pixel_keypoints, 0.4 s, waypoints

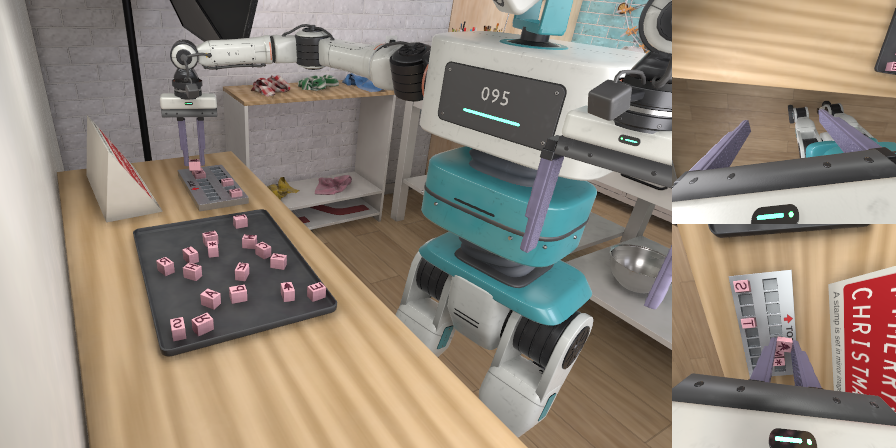R -365 -165 1203, -6 88 47, -97 7 -25, 27. L 286 47 529, -6 88 47, -68 -38 62, 128. Base. Camera 530, 6 -88 -48

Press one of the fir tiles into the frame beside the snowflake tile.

R354330557362394554354396557 L787412500
